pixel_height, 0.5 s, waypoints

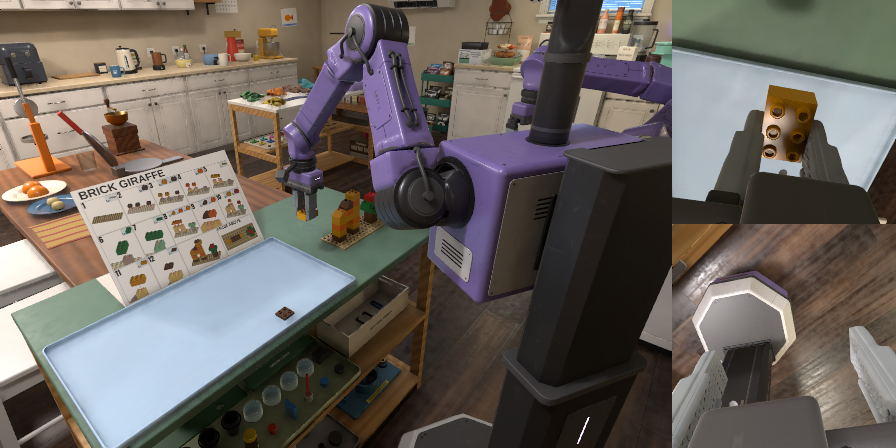R 501 327 1048, 0 100 0, 94 0 33, 94. L -89 465 962, -1 100 0, 75 1 -66, 31. Base. Camera 618, -1 46 89, 100 2 0

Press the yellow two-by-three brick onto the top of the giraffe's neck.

R523148291500500500500 L342182185500500499491 B500500500
